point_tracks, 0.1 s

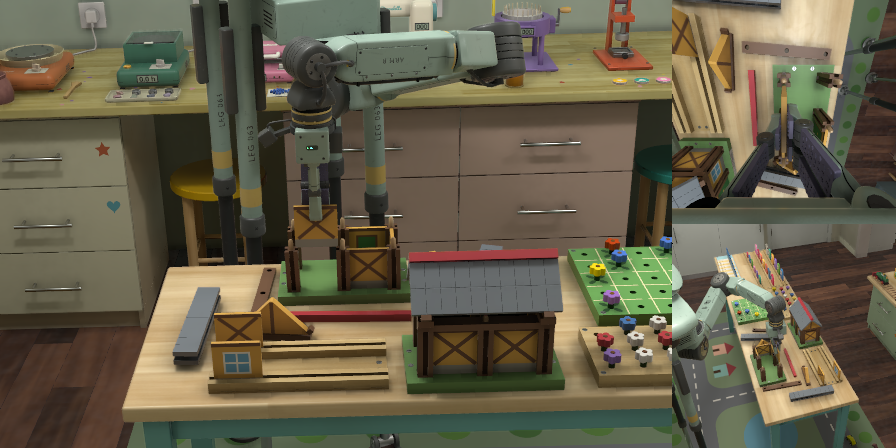R -33 -25 1675, 3 91 41, 0 -41 91, 5. Base. Camera 831, -3 -91 -41
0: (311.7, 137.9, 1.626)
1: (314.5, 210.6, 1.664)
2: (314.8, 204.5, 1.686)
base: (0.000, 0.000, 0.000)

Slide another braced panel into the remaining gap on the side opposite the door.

0: (312.0, 143.3, 1.629)
1: (314.8, 215.1, 1.670)
2: (315.0, 210.2, 1.688)
